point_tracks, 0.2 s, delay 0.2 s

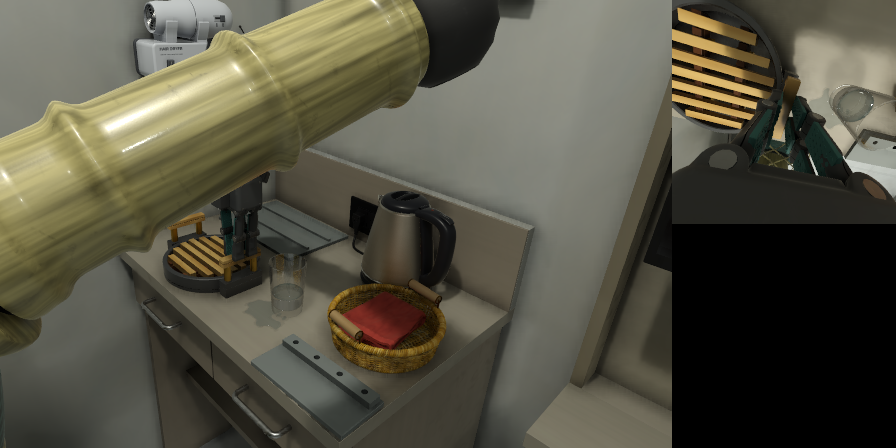R -183 43 923, -5 91 41, 69 33 -64, 15. Base. Camera 528, 5 -91 -42
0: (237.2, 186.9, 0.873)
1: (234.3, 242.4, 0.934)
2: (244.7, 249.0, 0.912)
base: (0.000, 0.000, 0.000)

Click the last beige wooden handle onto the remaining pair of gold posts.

0: (237.9, 187.9, 0.875)
1: (236.9, 244.6, 0.931)
2: (242.9, 248.4, 0.918)
